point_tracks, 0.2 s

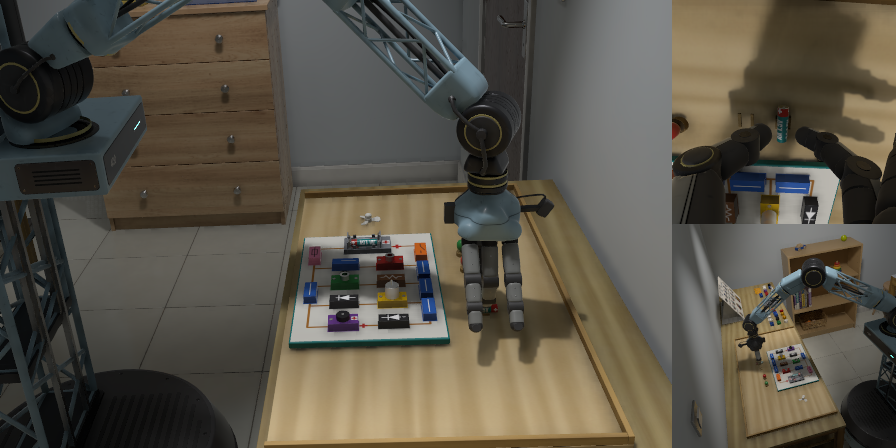R 239 103 1255, 6 90 43, -3 43 -90, 25, tips 0 -26 176, 30 122 159, 0 23 178, -30 125 157. Base. Camera 708, -6 -90 -43
0: (485.2, 219.7, 1.203)
1: (481.1, 279.7, 1.276)
2: (485.1, 293.9, 1.235)
3: (0.000, -0.026, 0.176)
4: (0.030, 0.122, 0.159)
5: (0.000, 0.023, 0.178)
6: (-0.030, 0.125, 0.157)
base: (0.000, 0.000, 0.000)

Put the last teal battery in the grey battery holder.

0: (484.5, 221.9, 1.206)
1: (480.6, 281.8, 1.277)
2: (484.6, 295.8, 1.237)
3: (0.000, -0.025, 0.176)
4: (0.030, 0.126, 0.156)
6: (-0.030, 0.124, 0.157)
